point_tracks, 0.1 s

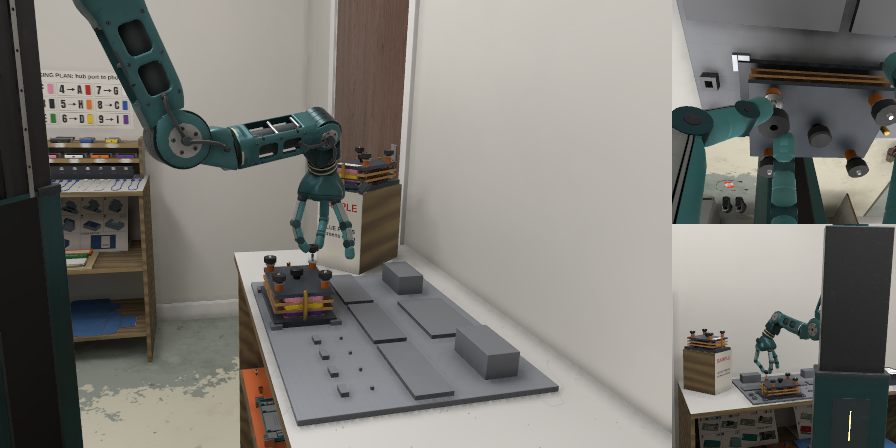R -38 41 1093, -8 98 16, -17 15 -97, 68, tips 0 -19 152, 73 42 153, -20 12 156. Base. Camera 425, 3 -97 -24
0: (321.1, 184.8, 1.073)
1: (320.6, 239.1, 1.136)
2: (311.8, 247.0, 1.050)
3: (0.000, -0.019, 0.152)
4: (0.073, 0.042, 0.153)
5: (-0.020, 0.012, 0.156)
base: (0.000, 0.000, 0.000)

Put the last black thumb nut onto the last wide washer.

0: (320.9, 187.3, 1.074)
1: (319.8, 242.0, 1.130)
2: (312.5, 248.7, 1.058)
3: (0.000, -0.016, 0.151)
5: (-0.017, 0.010, 0.154)
